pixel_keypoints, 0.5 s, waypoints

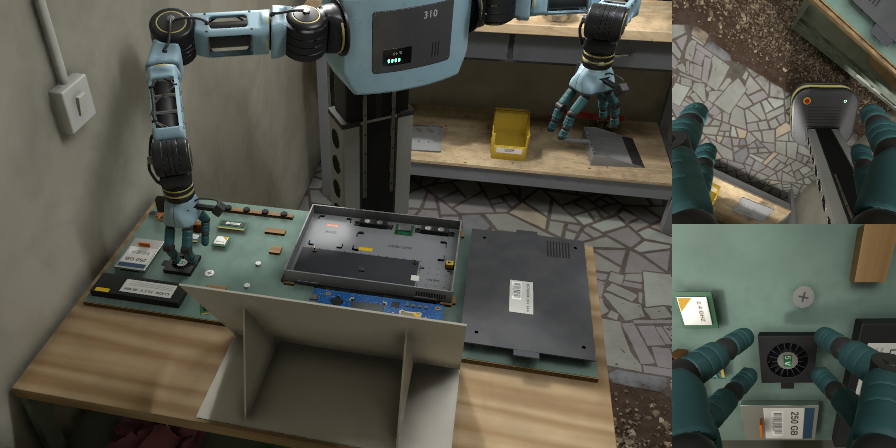R -300 51 1379, 3 79 61, -22 60 -77, 45, tips 19 -30 131, 19 31 131, -19 31 131, -19 -31 131. L 528 -214 1424, 3 80 60, -93 24 -27, 112, tips 19 66 131, 19 -66 131, -19 -66 131, -19 66 131. Base. Camera 925, -3 -80 -60

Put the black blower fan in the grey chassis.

R332468504348525502337551505t500500500i500500500m500500500r500500500 L756271500 B500500500
